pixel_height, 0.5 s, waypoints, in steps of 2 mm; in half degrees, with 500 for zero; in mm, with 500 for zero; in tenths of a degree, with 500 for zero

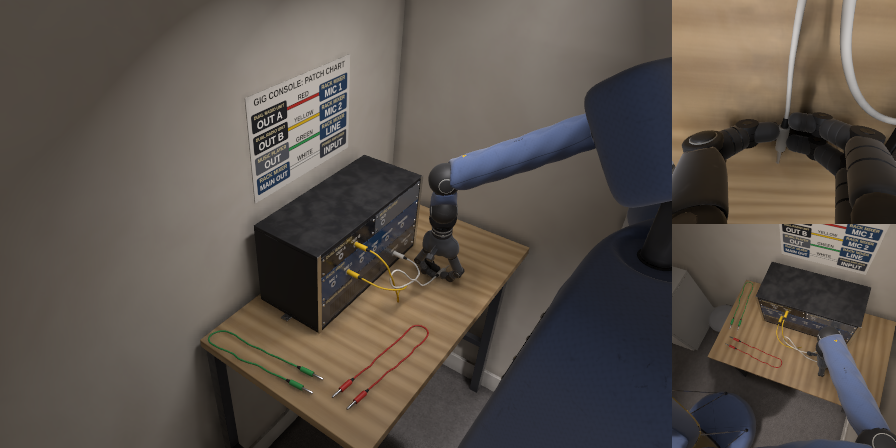R 327 1098 1273, 8 99 10, -80 0 60, 8, tips 0 -17 159, 15 14 159, -15 14 161. Base. Camera 1861, 0 58 82, 100 -1 0

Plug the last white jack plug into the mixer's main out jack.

R438275380500500499492t500518488i500487494m500483491 B500500500
